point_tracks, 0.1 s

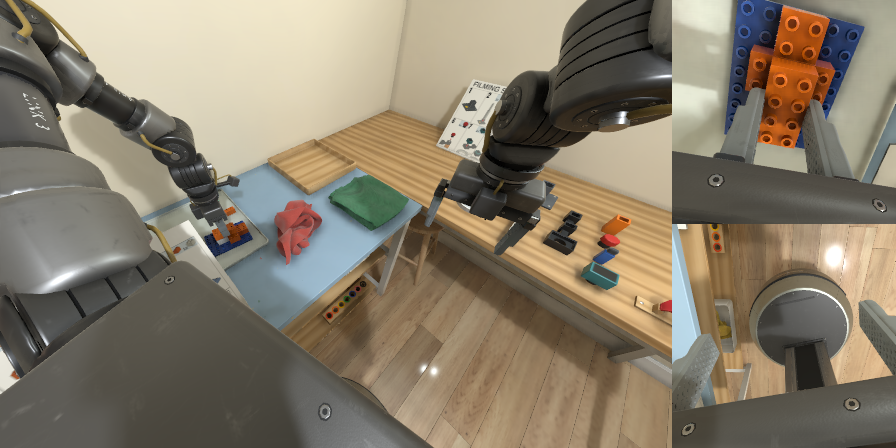R 228 15 401, 0 67 74, 84 40 -36, 110. L -345 14 685, 0 68 74, 57 60 -55, 30. Base. Camera 570, 0 -67 -74
0: (499.1, 175.9, 0.312)
1: (426.7, 217.2, 0.424)
2: (503.1, 247.1, 0.378)
10: (205.7, 198.0, 0.597)
11: (224.8, 232.9, 0.672)
12: (219.9, 222.8, 0.699)
base: (0.000, 0.000, 0.000)

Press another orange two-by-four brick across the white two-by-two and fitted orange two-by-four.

0: (498.3, 175.6, 0.313)
1: (426.3, 216.9, 0.426)
2: (502.4, 246.7, 0.379)
10: (207.5, 198.6, 0.600)
11: (225.0, 229.9, 0.684)
12: (223.1, 225.8, 0.695)
